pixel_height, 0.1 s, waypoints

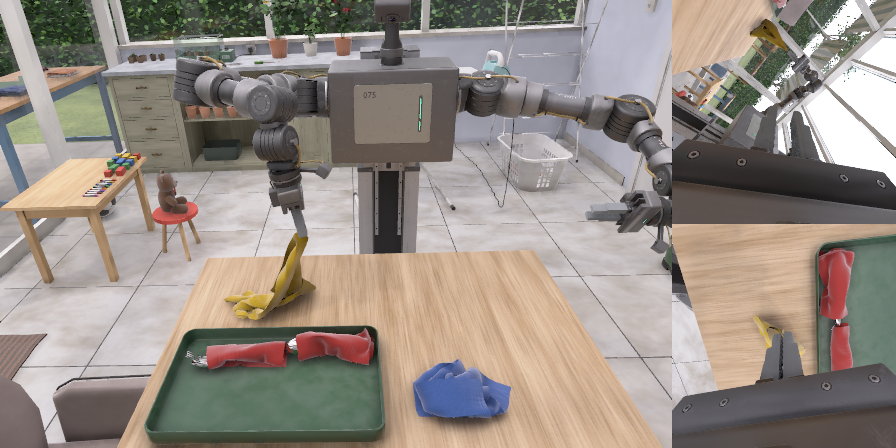R -98 521 936, 18 98 -1, 11 -3 -99, 2. L 575 527 980, -100 -2 2, 1 -87 -50, 19. Base. Camera 756, -2 48 88, 100 4 0

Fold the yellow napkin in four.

R311204290501503494498 L593211230499499501500
